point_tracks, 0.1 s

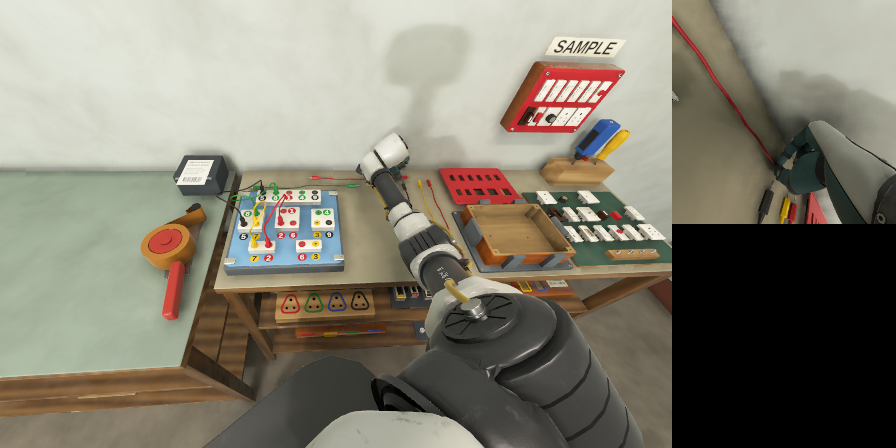R 220 -169 888, 48 52 70, -10 -77 64, 0, tips 15 40 123, 16 56 124, 6 44 71, -10 40 63, -21 39 56. Base. Head -38 46. Camera 578, 5 -64 -77
0: (386.6, 149.6, 0.803)
1: (399.0, 176.4, 0.881)
2: (397.5, 172.7, 0.894)
3: (0.015, 0.040, 0.123)
4: (0.016, 0.056, 0.124)
5: (0.006, 0.044, 0.071)
6: (-0.010, 0.040, 0.063)
7: (-0.021, 0.039, 0.056)
base: (0.000, 0.000, 0.000)
head: (-0.662, 0.806)

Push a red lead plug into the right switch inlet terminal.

0: (386.1, 145.0, 0.790)
1: (398.8, 172.6, 0.868)
2: (397.3, 168.9, 0.881)
3: (0.015, 0.039, 0.123)
4: (0.016, 0.056, 0.123)
5: (0.006, 0.044, 0.072)
6: (-0.010, 0.040, 0.064)
